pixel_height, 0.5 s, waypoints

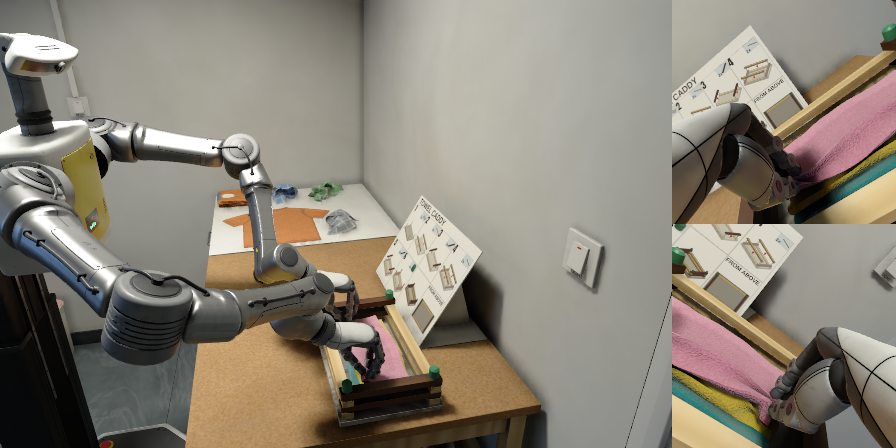R 54 689 818, 26 97 5, 95 -26 19, 1, tips 16 37 135, 23 54 135, 6 54 137, -11 52 132. L 13 690 1014, 25 97 5, -95 26 -19, 1, tips 16 -36 135, 27 -50 134, 8 -56 138, -11 -51 132. Base. Camera 771, -1 39 92, 100 2 0

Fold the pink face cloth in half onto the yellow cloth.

R364366083500500500499t503523492i498486494m500491495r500500500 L345315082500500500499t503476492i494510496m498511494r500500500 B500500500
